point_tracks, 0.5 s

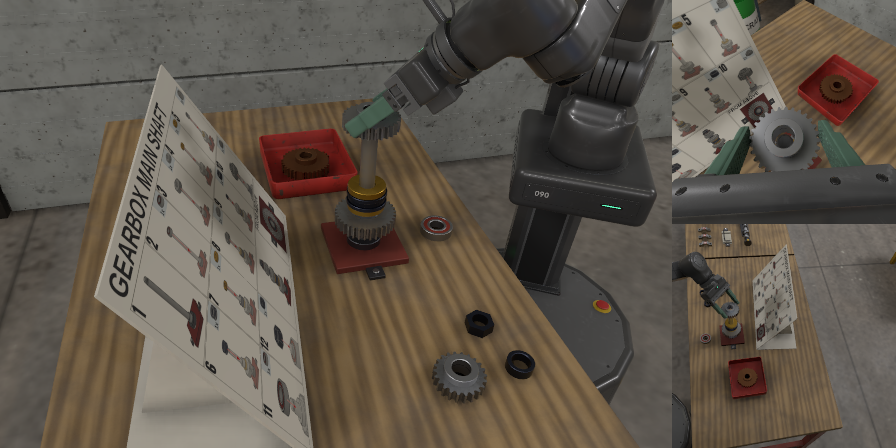R 45 -143 697, -64 35 68, 45 -54 71, 74. Base. Camera 537, 2 -79 -61
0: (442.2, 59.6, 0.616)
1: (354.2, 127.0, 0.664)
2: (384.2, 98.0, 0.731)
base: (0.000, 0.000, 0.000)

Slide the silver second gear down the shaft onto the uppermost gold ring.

0: (435.8, 110.5, 0.653)
1: (354.2, 168.4, 0.705)
2: (379.8, 140.3, 0.765)
